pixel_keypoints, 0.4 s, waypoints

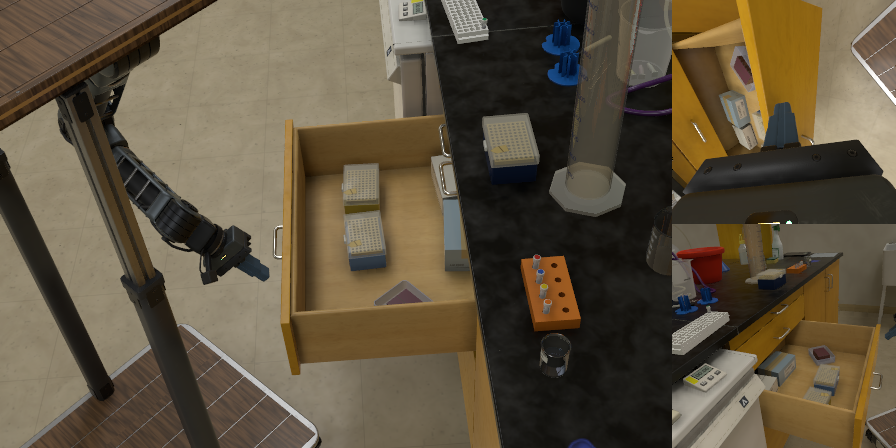R -154 102 1891, 70 48 53, -71 57 42, 0. Camera 2118, -9 -69 -72

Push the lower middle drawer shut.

R397549518443582517435593518
